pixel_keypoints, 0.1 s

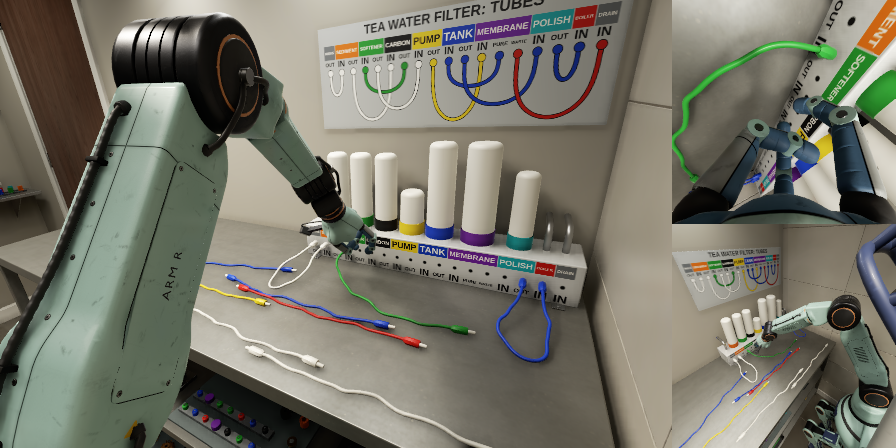R 57 67 817, 41 61 68, 52 -77 38, 31, tips 0 29 102, 19 10 146, -18 10 146. Base. Camera 430, -6 -93 -35

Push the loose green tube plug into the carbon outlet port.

R514501450529565441545538439t500500501i500500500m499500500 B500500500
